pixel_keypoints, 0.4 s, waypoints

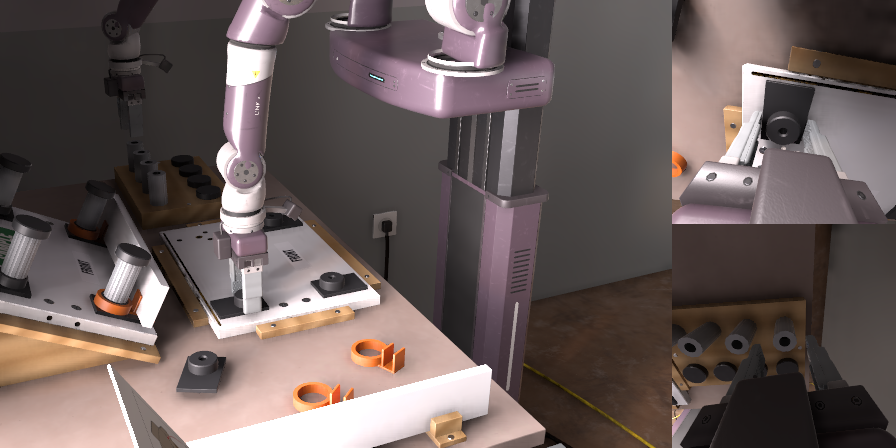R -453 -214 1815, 0 92 40, -51 -35 79, 56. L -145 116 1320, -1 92 40, -39 -37 84, 56. Base. Camera 671, 1 -92 -40

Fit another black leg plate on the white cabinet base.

R291275500302361500291348500 L405487489400576487416604491 B500500500
